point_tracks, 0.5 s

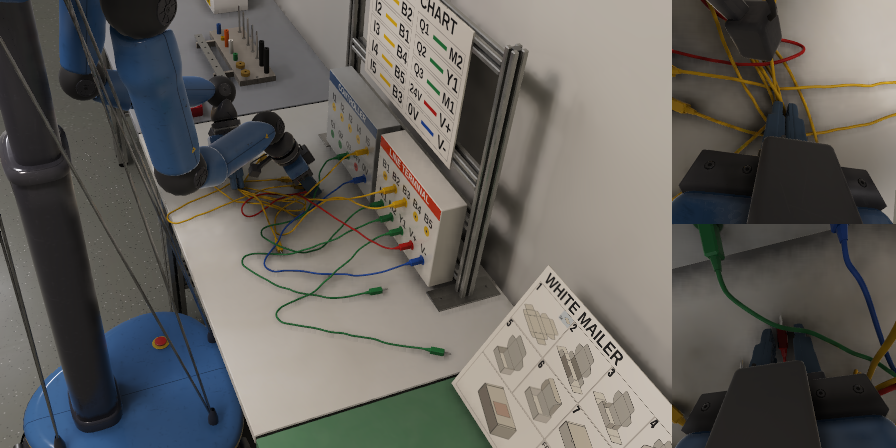R -57 -89 1897, 43 56 71, 36 61 -70, 25. L -238 -97 1889, 17 98 11, -93 19 -30, 5. Base. Camera 1182, 5 -76 -65
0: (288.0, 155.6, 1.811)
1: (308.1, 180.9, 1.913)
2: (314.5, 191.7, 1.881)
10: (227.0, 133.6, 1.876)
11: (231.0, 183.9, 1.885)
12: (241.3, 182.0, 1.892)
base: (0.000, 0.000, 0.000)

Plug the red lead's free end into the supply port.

0: (287.1, 156.4, 1.813)
1: (309.1, 184.7, 1.905)
2: (311.9, 189.5, 1.891)
10: (226.9, 133.5, 1.876)
11: (231.8, 183.6, 1.886)
12: (240.1, 182.1, 1.892)
